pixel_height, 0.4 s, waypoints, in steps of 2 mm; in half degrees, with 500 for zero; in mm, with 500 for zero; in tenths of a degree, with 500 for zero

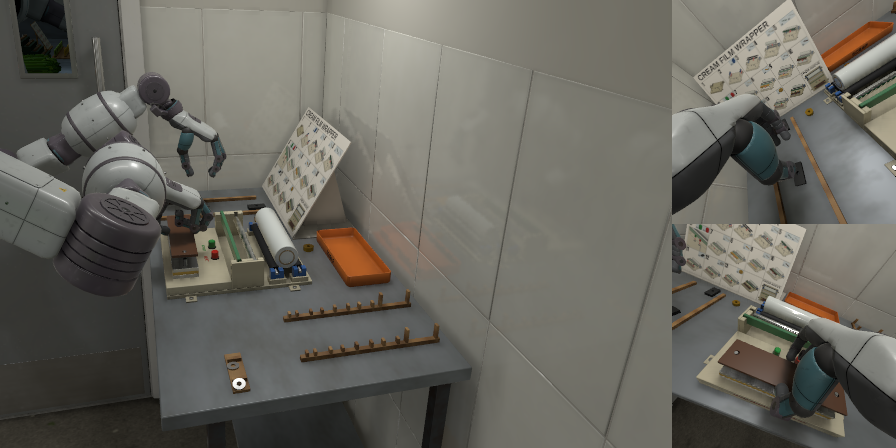R -335 591 1292, -8 98 21, 96 1 29, 29, tips 24 25 135, 24 93 137, 9 56 78. L -353 540 1619, -1 100 -1, -96 -1 -29, 40, tips 22 -28 153, 34 -88 154, 9 -88 154. Base. Camera 1476, 2 39 92, 100 -5 0

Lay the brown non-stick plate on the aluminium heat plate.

R180237438500500499485t501519494i503482493m500500500 L200169468500501501500t500499500i500501500m500500500 B500500500
